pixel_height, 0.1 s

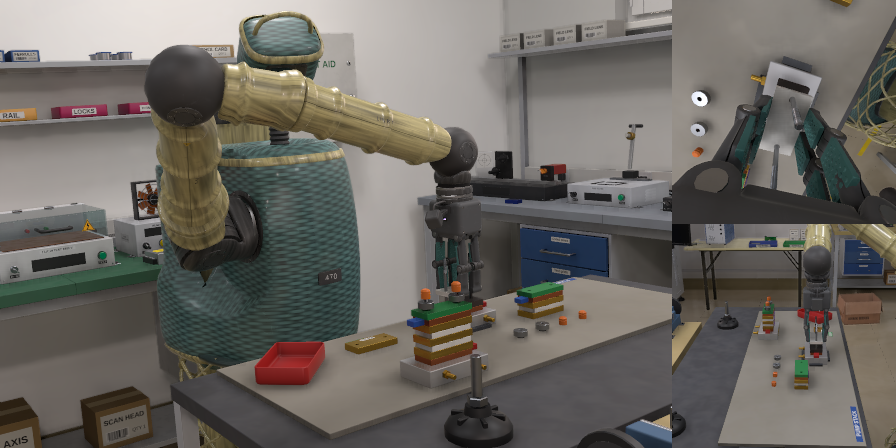R 197 320 1355, 1 100 1, -56 0 83, 38. Camera 410, -1 15 99, 100 6 0

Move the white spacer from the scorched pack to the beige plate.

R457263123500500500462
